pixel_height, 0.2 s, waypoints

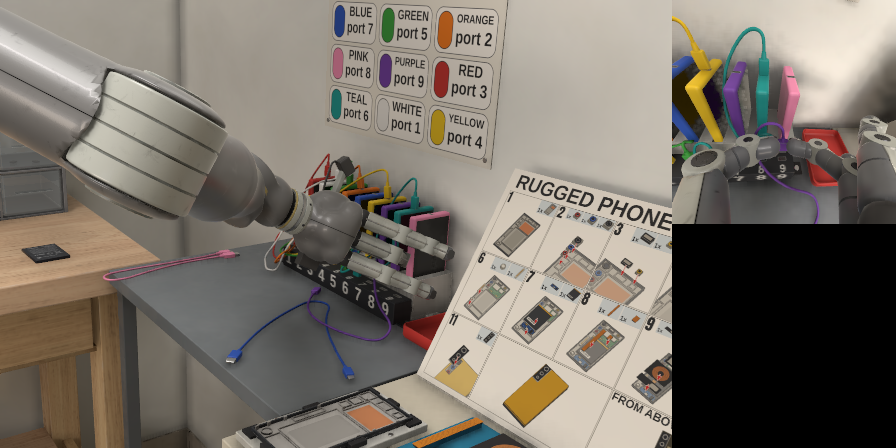R 102 371 1084, 80 45 41, 49 -9 -87, 7, tips 0 -17 158, 30 106 172, 0 13 161, -30 94 176. Base. Camera 473, 1 29 96, 100 -4 0

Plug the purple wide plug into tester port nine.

R393255102500500500493t500512493i500502499m500482489r500500500 B500500500
